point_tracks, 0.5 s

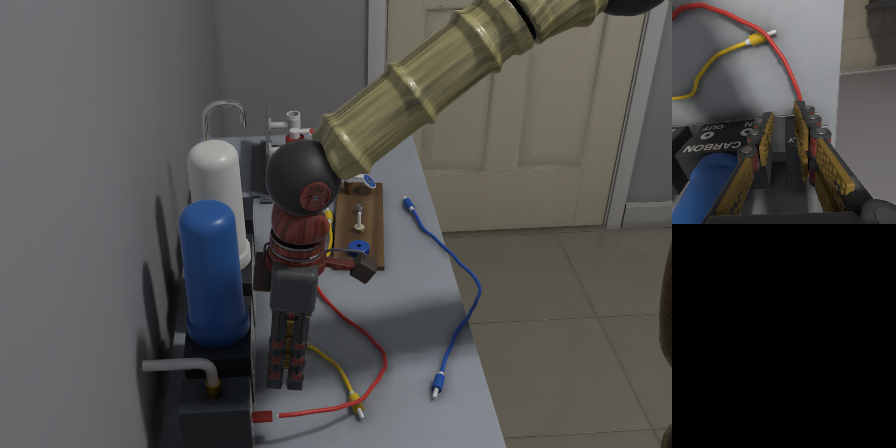R -63 178 1084, -10 82 56, 1 56 -83, 25. Camera 1717, -1 -83 -56
0: (291.9, 289.9, 1.017)
1: (285.6, 351.7, 1.103)
2: (284.2, 376.8, 1.066)

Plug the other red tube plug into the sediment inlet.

0: (294.1, 238.3, 1.106)
1: (295.2, 298.1, 1.194)
2: (282.7, 318.2, 1.159)
